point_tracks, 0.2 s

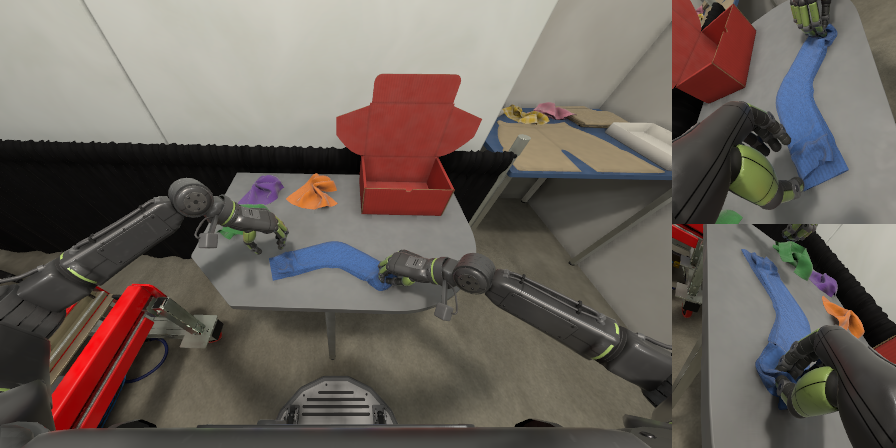R 147 159 621, -20 55 81, -81 -55 18, 0, tips 16 49 119, 21 61 124, 4 59 123, -12 58 122, -28 60 109. L -177 61 594, 0 67 74, -93 27 -25, 40, tips 15 -19 124, 21 -75 125, 4 -74 125, -13 -75 122, -28 -77 109. Base. Head 0 48. Camera 1361, 0 -67 -74
0: (407.8, 262.5, 0.524)
1: (391.1, 282.4, 0.620)
2: (384.9, 278.1, 0.623)
3: (0.016, 0.049, 0.119)
4: (0.021, 0.061, 0.124)
5: (0.004, 0.059, 0.123)
6: (-0.012, 0.058, 0.122)
7: (-0.028, 0.060, 0.109)
10: (256.5, 214.4, 0.505)
11: (256.7, 249.6, 0.586)
12: (279.5, 242.8, 0.601)
13: (0.015, -0.019, 0.124)
14: (0.021, -0.075, 0.125)
15: (0.004, -0.074, 0.125)
16: (-0.013, -0.075, 0.122)
17: (-0.028, -0.077, 0.109)
base: (0.000, 0.000, 0.000)
head: (-0.001, 0.837)

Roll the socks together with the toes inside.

0: (407.9, 263.2, 0.526)
1: (390.4, 282.6, 0.621)
2: (384.3, 278.3, 0.625)
3: (0.020, 0.072, 0.104)
4: (0.020, 0.040, 0.116)
5: (0.004, 0.051, 0.120)
6: (-0.012, 0.057, 0.122)
7: (-0.028, 0.059, 0.109)
10: (256.5, 214.3, 0.505)
11: (256.7, 249.5, 0.587)
12: (279.5, 242.7, 0.602)
17: (-0.027, -0.077, 0.109)
